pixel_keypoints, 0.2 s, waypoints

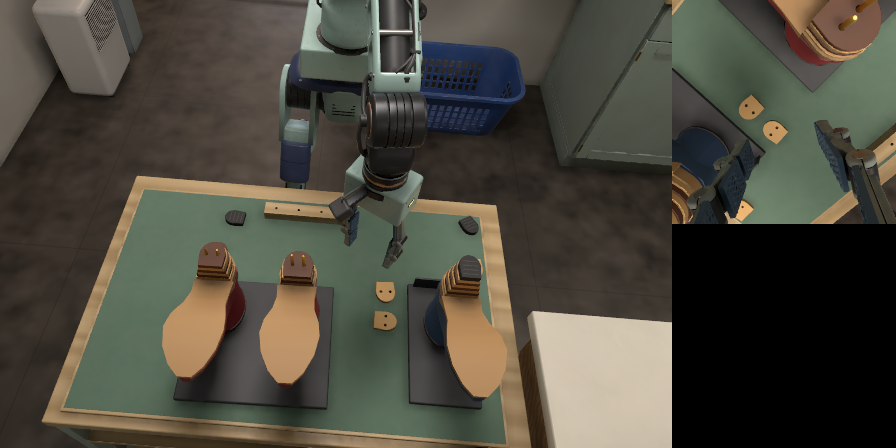R 58 35 853, -6 58 81, -83 -48 28, 64. Base. Camera 932, 5 -58 -82

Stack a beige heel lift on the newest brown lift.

R569462531582533539533519518 B500500500
